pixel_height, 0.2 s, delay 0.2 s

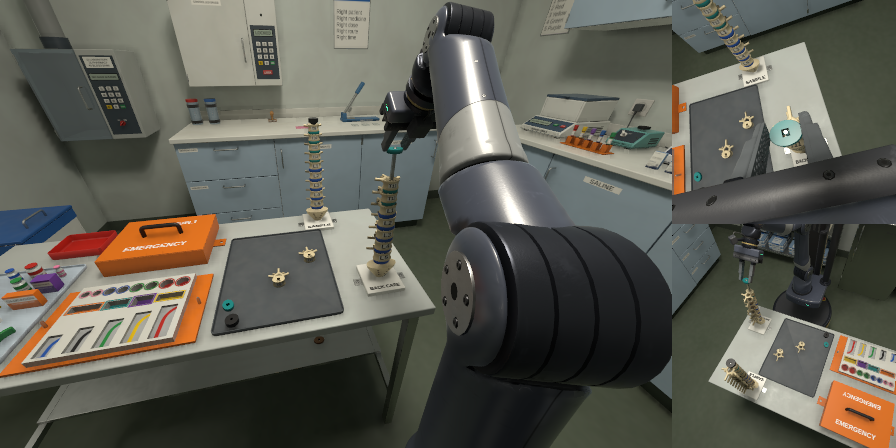R 127 146 555, -14 77 62, 98 0 22, 34. Base. Head -12 32. Camera 540, 0 53 85, 100 0 0

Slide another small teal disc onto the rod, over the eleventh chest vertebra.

R393156367500500500490
